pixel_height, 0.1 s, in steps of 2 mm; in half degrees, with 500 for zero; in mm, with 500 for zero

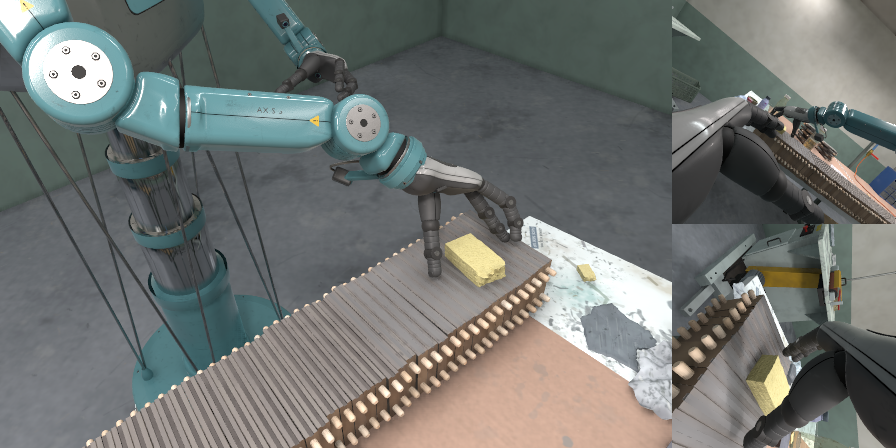R 134 474 501, 29 82 -50, 88 -2 47, 96, tips 15 -12 123, 21 102 125, 4 106 125. L -79 410 856, -37 7 -92, -92 12 38, 96, tips 15 12 123, 21 -106 124, 4 -106 125. Camera 1377, -5 64 77, 100 9 0

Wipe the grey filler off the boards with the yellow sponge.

R473234462498500499500t500500500i500503499m500499499 L309089484
